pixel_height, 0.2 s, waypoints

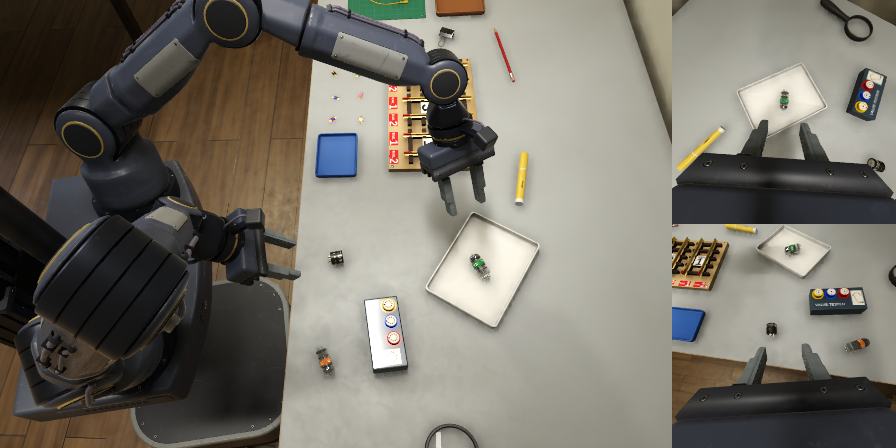R -153 775 355, 61 79 11, 17 0 -99, 50. L 152 753 440, 22 86 -46, -91 0 -42, 45. Camera 885, -8 88 47, 100 9 0

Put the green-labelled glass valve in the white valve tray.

done
